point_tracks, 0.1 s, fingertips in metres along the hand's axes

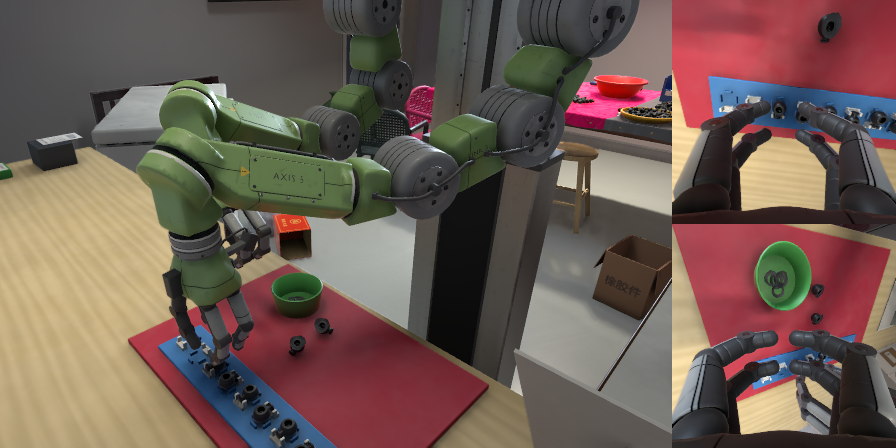R -143 65 754, 32 94 14, 64 -11 -76, 10, tips 19 -13 131, 18 13 131, -18 13 131, -18 -13 131. L -165 160 647, 2 87 48, 76 30 -57, 30, tips 18 23 147, 18 -23 147, -18 -23 146, -18 22 147. Base. Camera 508, 0 -89 -45
0: (219.2, 192.4, 0.738)
1: (241.0, 263.9, 0.765)
2: (250.2, 263.1, 0.743)
3 thumb: (0.019, -0.013, 0.131)
4 index: (0.018, 0.013, 0.131)
5 middle: (-0.018, 0.013, 0.131)
6 ring: (-0.018, -0.013, 0.131)
10: (200.8, 267.1, 0.589)
11: (226.4, 347.9, 0.632)
12: (203.9, 331.8, 0.661)
13 thumb: (0.018, 0.023, 0.147)
14 index: (0.018, -0.023, 0.147)
15 middle: (-0.018, -0.023, 0.146)
16 ring: (-0.018, 0.022, 0.147)
base: (0.000, 0.000, 0.000)

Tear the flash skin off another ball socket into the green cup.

0: (219.1, 192.7, 0.738)
1: (240.8, 264.2, 0.766)
2: (250.1, 263.4, 0.742)
10: (238.9, 253.3, 0.599)
11: (259.8, 334.3, 0.642)
12: (234.8, 319.0, 0.670)
13 thumb: (0.018, 0.024, 0.147)
15 middle: (-0.018, -0.022, 0.146)
16 ring: (-0.018, 0.023, 0.147)
